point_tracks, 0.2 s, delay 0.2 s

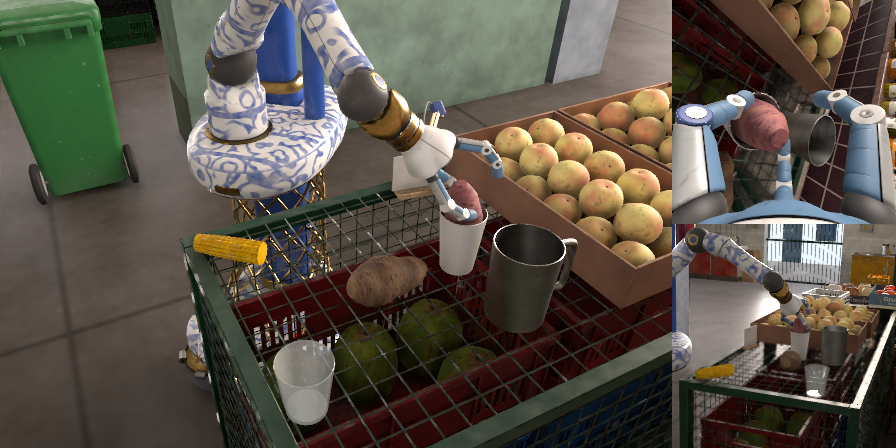R 226 -55 954, 75 52 41, 37 18 -91, 75, tips 0 -46 146, 39 23 146, -39 23 147. Camera 673, -1 -81 -58
0: (422.7, 147.0, 0.904)
1: (456.5, 185.7, 0.997)
2: (490.6, 193.1, 0.911)
3: (0.000, -0.046, 0.146)
4: (0.039, 0.023, 0.146)
5: (-0.039, 0.023, 0.147)

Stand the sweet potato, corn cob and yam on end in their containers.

0: (409.2, 122.0, 0.869)
1: (440.8, 164.4, 0.970)
2: (480.9, 173.7, 0.869)
3: (0.000, -0.054, 0.146)
4: (0.047, 0.027, 0.146)
5: (-0.047, 0.027, 0.146)
